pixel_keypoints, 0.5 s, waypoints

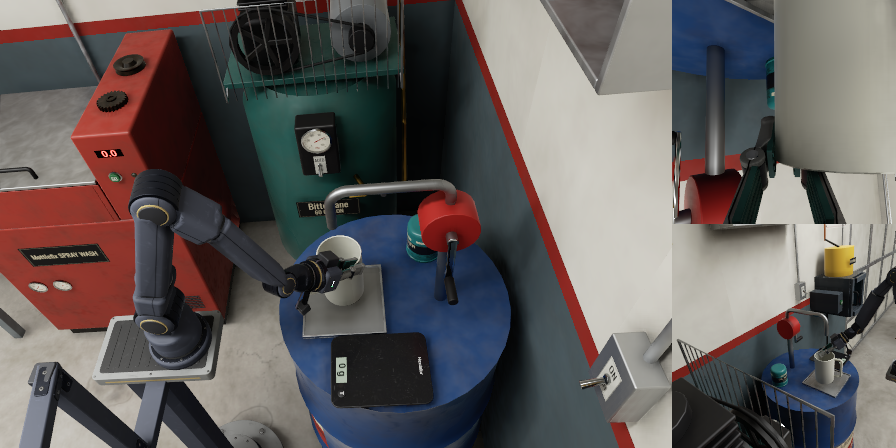R 43 96 1131, 66 -7 74, -66 -52 54, 10. Camera 1073, -9 -66 -75

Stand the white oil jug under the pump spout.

R482594500527592494508569508
